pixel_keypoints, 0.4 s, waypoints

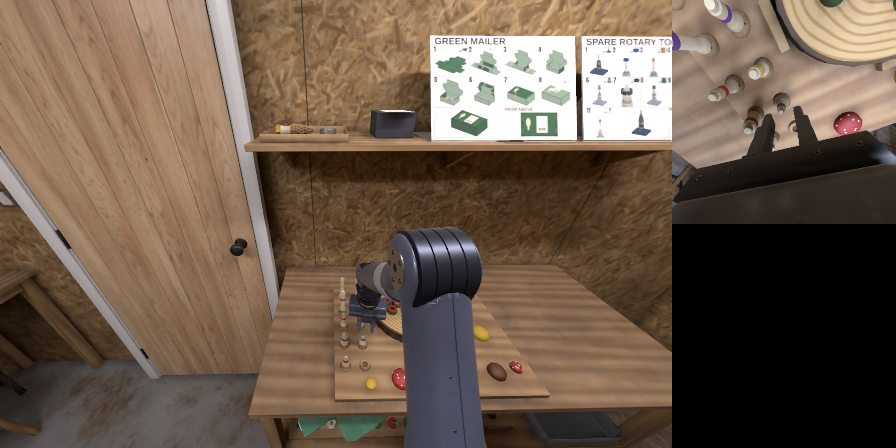R 98 338 734, 1 87 49, 99 7 -14, 30. Base. Camera 760, 0 -87 -49

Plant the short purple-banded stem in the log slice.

R529620506519656505534660506 B500500500
